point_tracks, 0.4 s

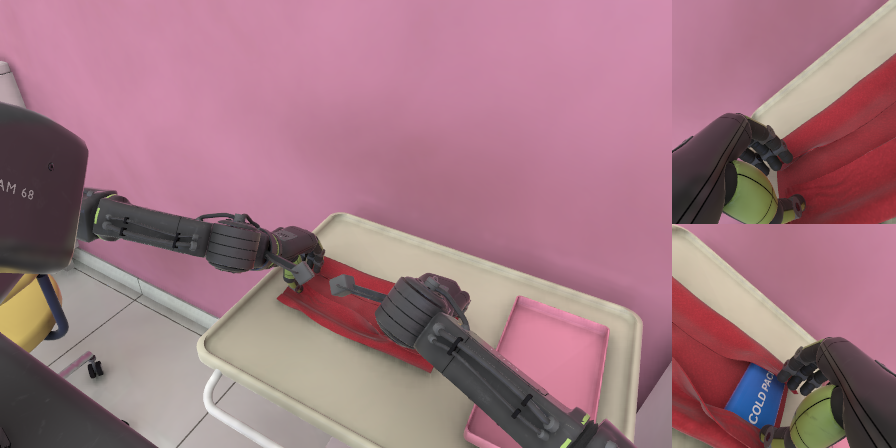R 141 158 745, 11 68 72, 45 -68 57, 47, tips 15 16 125, 21 78 125, 4 77 126, -13 78 122, -28 80 109. L -53 94 856, 12 66 74, -52 68 -52, 34, tips 15 -22 125, 21 -71 125, 4 -71 125, -12 -71 122, -27 -73 109. Base. Camera 1381, 1 -81 -58
0: (427.1, 277.7, 0.658)
1: (417.3, 341.2, 0.725)
2: (432.0, 306.8, 0.764)
3: (0.015, 0.016, 0.125)
4: (0.021, 0.078, 0.125)
5: (0.004, 0.077, 0.126)
6: (-0.013, 0.078, 0.122)
7: (-0.028, 0.080, 0.109)
10: (293.2, 231.9, 0.768)
11: (297.1, 286.3, 0.842)
12: (313.6, 264.3, 0.871)
13: (0.015, -0.022, 0.125)
14: (0.021, -0.071, 0.125)
15: (0.004, -0.071, 0.125)
16: (-0.012, -0.071, 0.122)
17: (-0.027, -0.073, 0.109)
base: (0.000, 0.000, 0.000)

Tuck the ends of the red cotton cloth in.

0: (413.8, 248.2, 0.683)
1: (409.7, 313.9, 0.747)
2: (413.0, 279.6, 0.792)
5: (0.004, 0.078, 0.126)
6: (-0.013, 0.079, 0.122)
10: (288.5, 208.1, 0.770)
11: (294.0, 263.1, 0.847)
12: (310.9, 241.5, 0.873)
13: (0.015, -0.022, 0.124)
16: (-0.012, -0.072, 0.122)
